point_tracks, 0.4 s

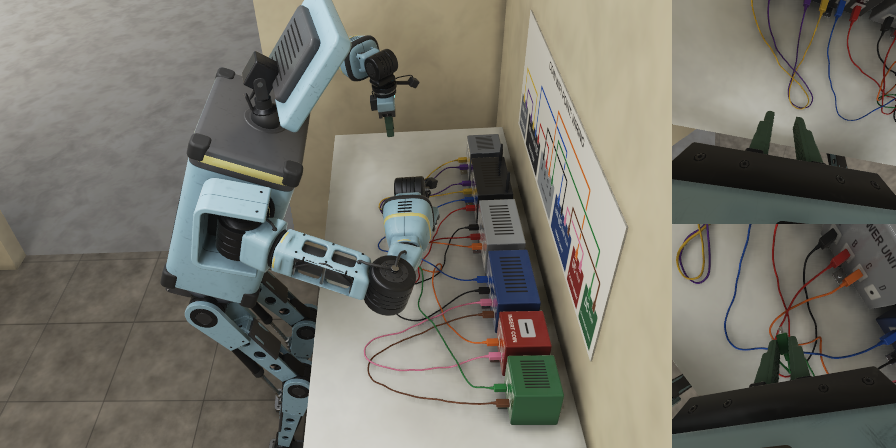R 225 26 1706, 22 51 83, 90 22 -38, 14. L 160 -279 1871, 17 75 64, -5 65 -76, 28. Base. Camera 2042, -9 -76 -65
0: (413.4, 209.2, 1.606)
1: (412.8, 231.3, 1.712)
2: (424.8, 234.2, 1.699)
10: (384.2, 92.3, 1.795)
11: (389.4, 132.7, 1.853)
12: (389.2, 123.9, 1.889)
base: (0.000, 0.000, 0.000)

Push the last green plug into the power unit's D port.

0: (430.5, 210.1, 1.623)
1: (440.8, 235.3, 1.715)
2: (445.1, 239.4, 1.701)
10: (384.1, 92.2, 1.794)
11: (389.4, 132.6, 1.853)
12: (389.1, 123.8, 1.889)
